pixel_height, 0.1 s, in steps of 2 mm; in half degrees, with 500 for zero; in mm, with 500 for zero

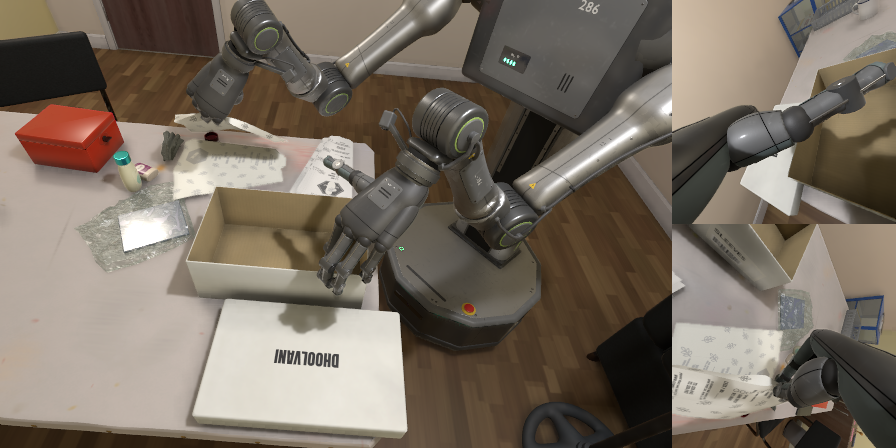R -234 492 762, -32 75 58, -49 40 -78, 0, tips 18 48 149, 20 63 150, 8 54 74, -12 51 66, -26 50 60. L 71 490 382, 0 100 0, 78 0 62, 82, tips 146 -24 50, 25 -124 148, 5 -124 149, -15 -125 145, -32 -83 130. Camera 1367, 5 74 67, 100 -7 0

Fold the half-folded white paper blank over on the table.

R217112444477502496500t500514495i502485495m500499501r500500501l500500500 L357253439500500500501t500500500l502500500
